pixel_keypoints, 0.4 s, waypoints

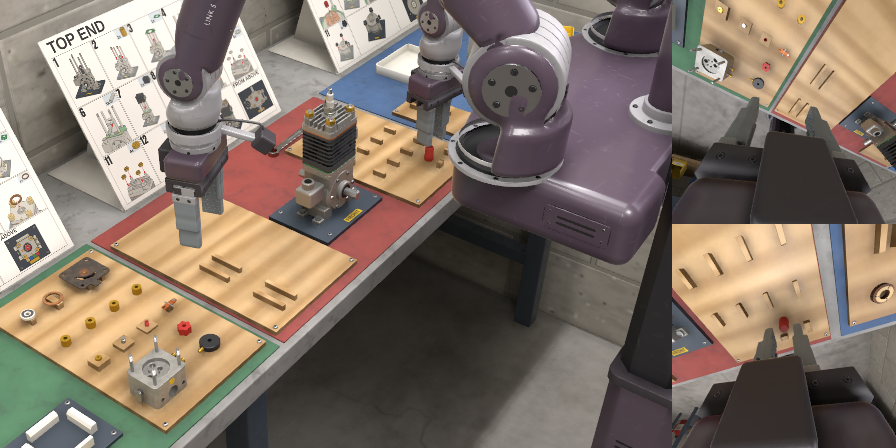R 169 -159 1645, -2 80 60, 71 -41 57, 26. L -179 -4 1239, -2 80 60, 26 -57 78, 68. Base. Camera 1771, 2 -80 -59

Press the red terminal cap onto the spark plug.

R598287506584384506601370506 L360379500 B500500500
